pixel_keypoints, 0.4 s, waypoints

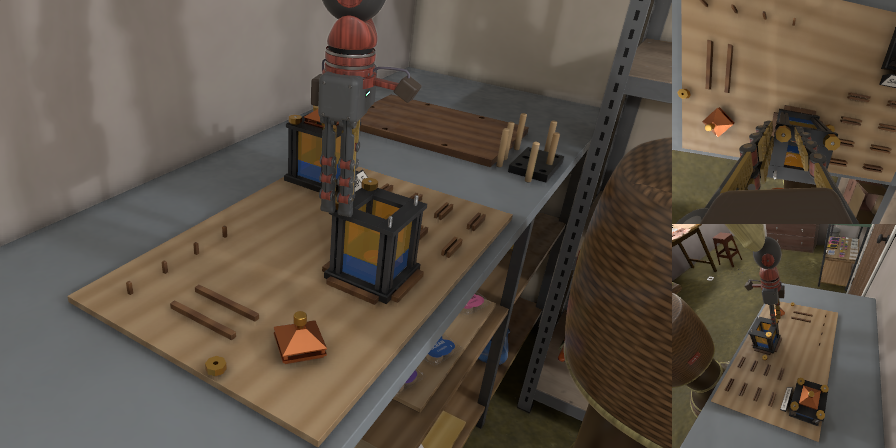R 10 -44 853, -4 87 50, 34 -46 82, 35. Camera 546, 5 -86 -50

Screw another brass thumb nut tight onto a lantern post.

R510328497516460500496436494
